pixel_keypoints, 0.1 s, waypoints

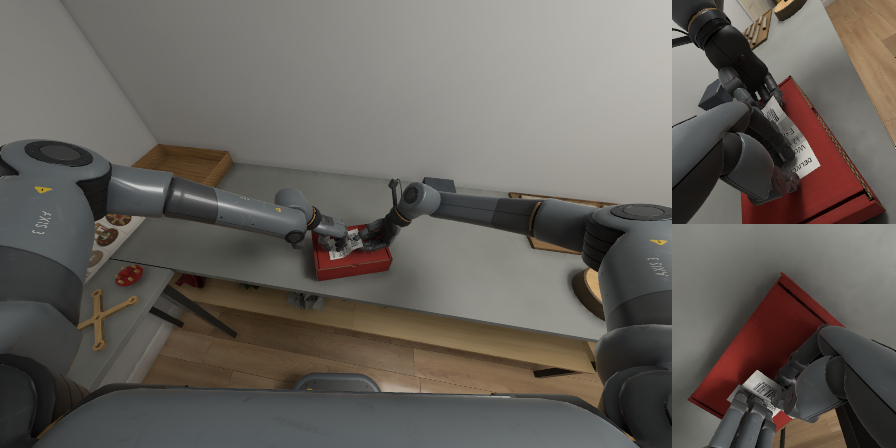R 72 47 699, -92 35 18, 36 55 76, 0, tips 17 38 123, 24 50 124, 6 51 125, -13 47 121. L -8 73 701, -1 62 78, -98 16 -14, 13, tips 17 -31 124, 25 -60 124, 6 -61 124, -14 -62 121. Base. Head 1 52. Camera 1469, 0 -62 -78

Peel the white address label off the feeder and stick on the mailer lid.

R559500500521518502523522502t500499500i500501500m500501500r500500500 L496502520489538516502536518t500501500i501494501m500498501r500500500 B500500499 E497500
